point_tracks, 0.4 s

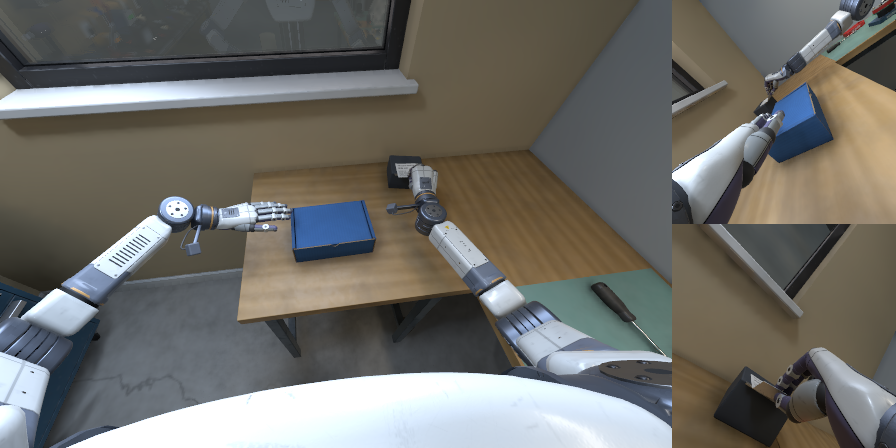R 258 -161 811, 6 -24 97, 5 -97 -24, 0, tips 15 40 123, 21 51 125, 4 53 125, -12 48 121, -27 49 109. L -215 31 700, 32 48 82, -87 49 5, 29, tips 55 -104 74, 27 -143 96, 4 -153 102, -17 -145 97, -39 -121 88. Base. Head -7 52. Camera 1502, 0 -61 -79
0: (420.7, 177.6, 0.695)
1: (410.3, 178.7, 0.814)
2: (411.0, 172.7, 0.809)
3: (0.015, 0.040, 0.123)
4: (0.021, 0.051, 0.125)
5: (0.004, 0.053, 0.125)
6: (-0.012, 0.048, 0.121)
7: (-0.027, 0.049, 0.109)
10: (234.8, 212.8, 0.602)
11: (254.8, 237.7, 0.702)
12: (269.0, 229.5, 0.699)
13: (0.055, -0.104, 0.074)
14: (0.027, -0.143, 0.096)
15: (0.004, -0.153, 0.102)
16: (-0.017, -0.145, 0.097)
17: (-0.039, -0.121, 0.088)
base: (0.000, 0.000, 0.000)
head: (-0.117, 0.909)

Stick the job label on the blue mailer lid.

0: (427.3, 176.5, 0.613)
1: (414.4, 175.3, 0.731)
2: (415.3, 168.7, 0.725)
3: (0.016, 0.051, 0.120)
4: (0.021, 0.045, 0.123)
5: (0.004, 0.050, 0.124)
6: (-0.013, 0.049, 0.120)
7: (-0.027, 0.050, 0.109)
10: (234.6, 212.9, 0.601)
11: (254.6, 237.9, 0.701)
12: (269.0, 229.6, 0.698)
14: (0.027, -0.144, 0.096)
17: (-0.040, -0.123, 0.085)
